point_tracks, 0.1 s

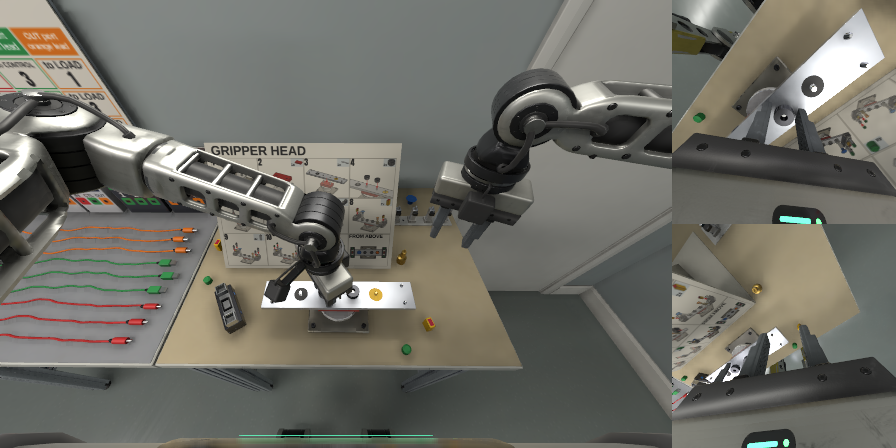R 200 19 389, 0 66 75, 91 32 -28, 42. L -23 134 446, 0 66 75, -54 -63 56, 34. Base. Head 0 49. Camera 1359, 0 -66 -75
0: (484.8, 177.6, 0.299)
1: (431.8, 228.0, 0.398)
2: (469.4, 239.8, 0.380)
10: (320.8, 257.6, 0.356)
11: (317.0, 279.9, 0.461)
12: (330.9, 301.7, 0.431)
base: (0.000, 0.000, 0.000)
head: (0.000, 0.851)

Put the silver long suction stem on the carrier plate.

0: (480.8, 169.9, 0.322)
1: (432.0, 218.3, 0.423)
2: (467.3, 227.5, 0.407)
10: (316.9, 250.1, 0.341)
11: (313.6, 275.1, 0.445)
12: (328.2, 297.1, 0.416)
head: (0.000, 0.850)
